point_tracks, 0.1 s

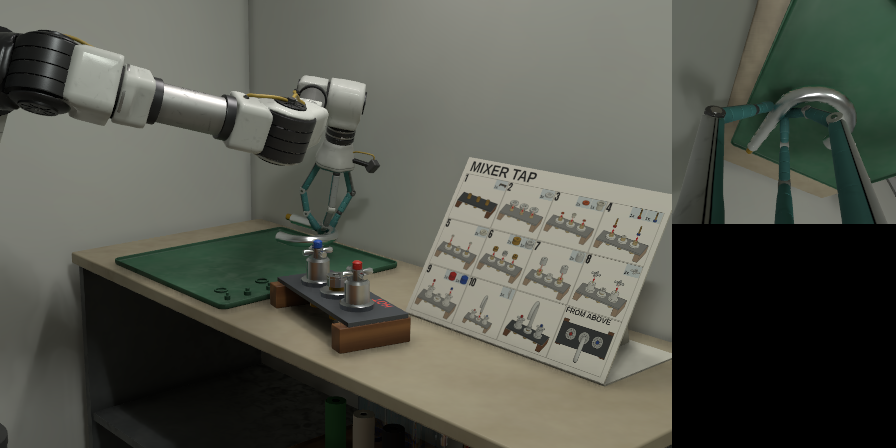R -30 9 2135, -18 89 42, -75 15 -64, 14, tips 0 -24 199, 3 6 198, -8 6 196. Base. Camera 571, 1 -97 -24
0: (330.9, 176.1, 2.084)
1: (327.1, 226.1, 2.146)
2: (314.8, 228.6, 2.124)
3: (0.000, -0.024, 0.199)
4: (0.003, 0.006, 0.198)
5: (-0.008, 0.006, 0.196)
base: (0.000, 0.000, 0.000)

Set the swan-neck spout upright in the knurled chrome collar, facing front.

0: (334.2, 170.7, 2.036)
1: (326.3, 221.3, 2.097)
2: (318.1, 221.9, 2.087)
3: (0.000, -0.003, 0.193)
4: (-0.006, -0.016, 0.189)
5: (-0.007, -0.003, 0.194)
